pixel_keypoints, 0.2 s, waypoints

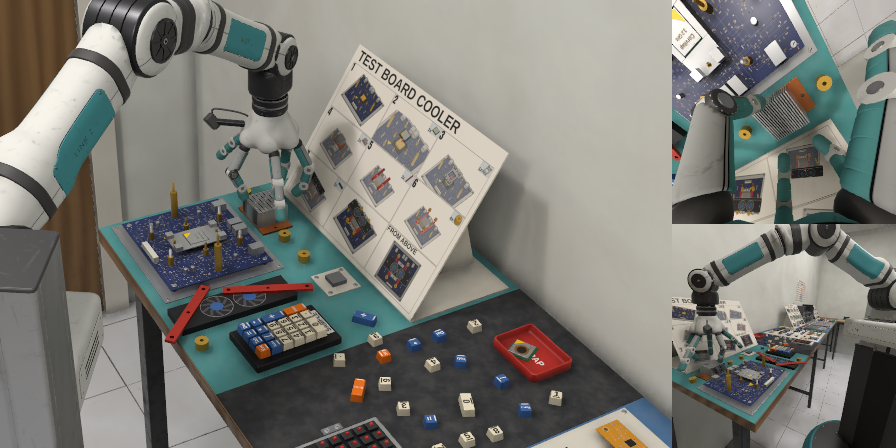R -115 -65 1927, -4 83 55, 86 -24 44, 78, tips 0 -47 147, 112 -36 129, 28 38 146, -27 38 146, -112 -37 129. Base. Camera 1085, 4 -83 -56

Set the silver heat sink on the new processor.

R433354501405455500458435501t500500500i500500500m500500500r500500500l500500500 B500499500
